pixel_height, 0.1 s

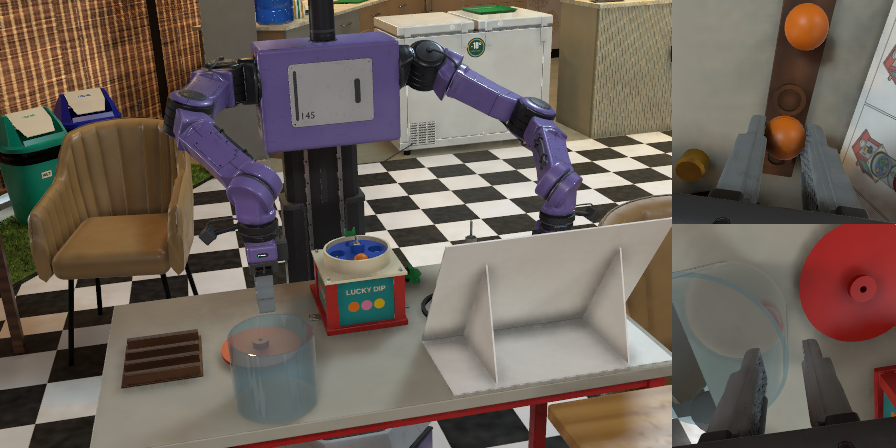R -158 612 1225, 0 100 0, -19 0 98, 30. L 415 710 1450, 0 100 0, 19 0 -98, 29. Base. Camera 770, -2 36 93, 100 5 0

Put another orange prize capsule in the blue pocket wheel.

R264300159 L527262101501500500471 B500500500
